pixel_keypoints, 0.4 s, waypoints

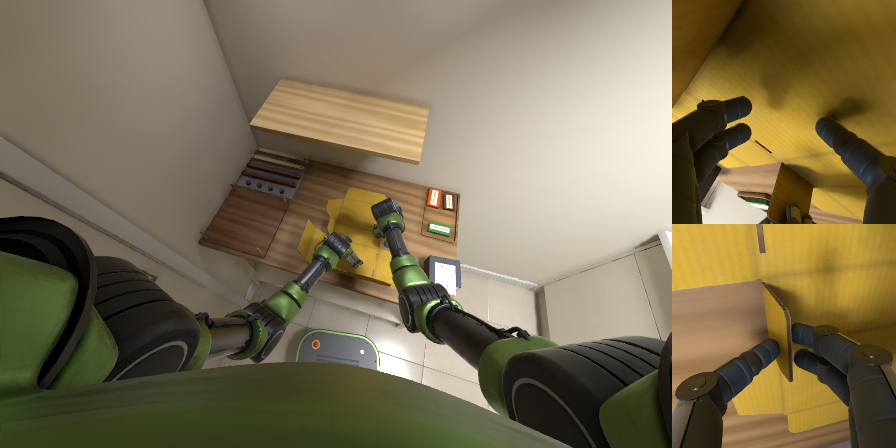R 193 46 1029, -17 30 94, -95 -30 -8, 8, tips 0 -12 146, 12 12 147, -12 15 146. L 75 137 1013, 47 49 74, -40 -63 67, 49, tips 0 34 146, 12 -33 146, -12 -33 146. Base. Head 8 61. Camera 982, 0 -49 -87

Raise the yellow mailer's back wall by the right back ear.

R556504503547516502544514503t500502500i500498500m500493500 L504532515512541519522563503t500522501i500500500m500500500 B500500500
